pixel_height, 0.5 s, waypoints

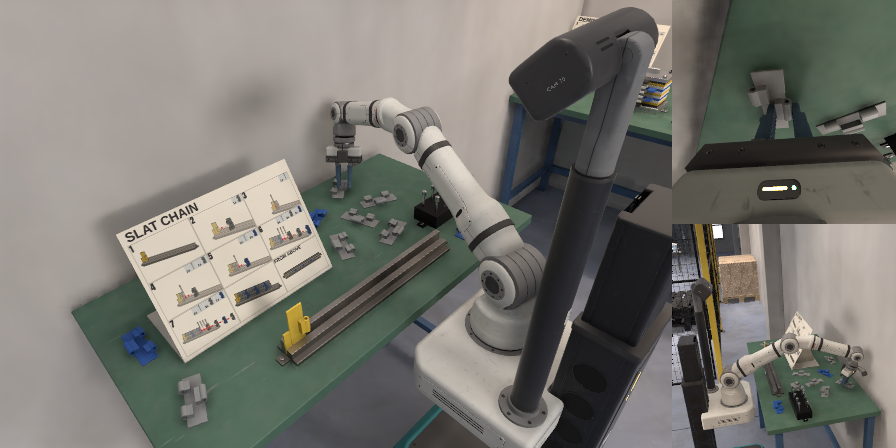R -21 757 1275, -6 95 -32, 99 1 -15, 22. Base. Camera 782, -4 58 81, 100 6 0

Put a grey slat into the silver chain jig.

R342167112516492504478 B500500500
